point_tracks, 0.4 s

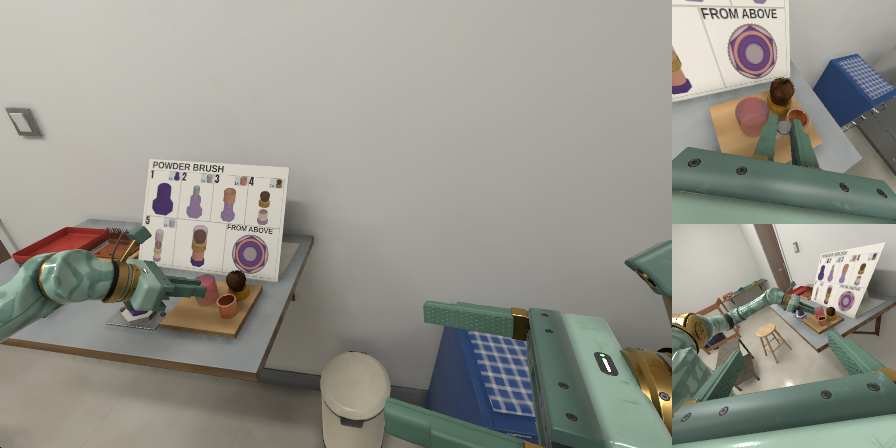R 71 105 228, -88 -2 48, 46 -29 84, 110. L -287 131 588, 56 25 79, 72 33 -61, 18. Base. Camera 1341, 0 -88 -48
0: (629.7, 401.6, 0.171)
1: (401.6, 426.4, 0.174)
2: (436.9, 309.5, 0.283)
10: (129.7, 281.8, 0.493)
11: (199.5, 291.3, 0.576)
12: (191.7, 282.6, 0.599)
base: (0.000, 0.000, 0.000)

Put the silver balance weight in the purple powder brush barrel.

0: (629.3, 401.6, 0.171)
1: (401.3, 426.2, 0.174)
2: (436.8, 309.5, 0.283)
10: (99.3, 270.4, 0.475)
11: (170.7, 275.0, 0.577)
12: (159.3, 270.0, 0.591)
